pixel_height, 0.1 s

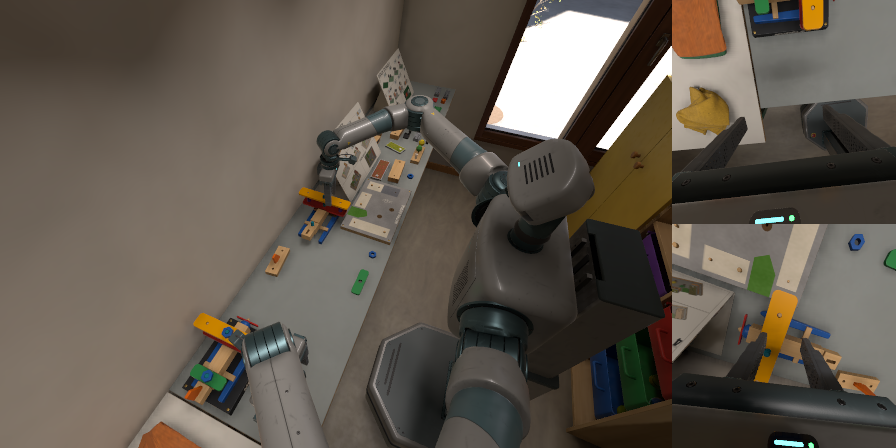R -25 896 910, 0 100 0, -23 0 -97, 57. L -104 754 167, 0 100 0, 36 0 93, 128. Base. Camera 1052, 0 76 65, 100 0 0

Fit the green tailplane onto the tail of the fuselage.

R338210147500462500500 L288390298500500500500 B500500500
